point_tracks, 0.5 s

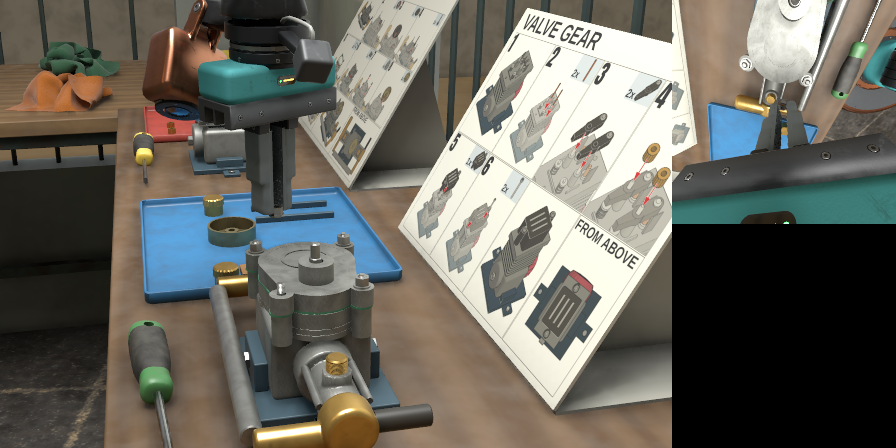R -56 -24 751, 0 93 36, -75 23 -62, 9. Camera 373, 0 -94 -35
0: (267.2, 58.5, 0.708)
1: (283.8, 192.4, 0.760)
2: (257.2, 199.5, 0.742)

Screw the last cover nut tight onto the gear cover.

0: (267.5, 84.5, 0.600)
1: (277.4, 239.7, 0.650)
2: (265.3, 248.9, 0.632)
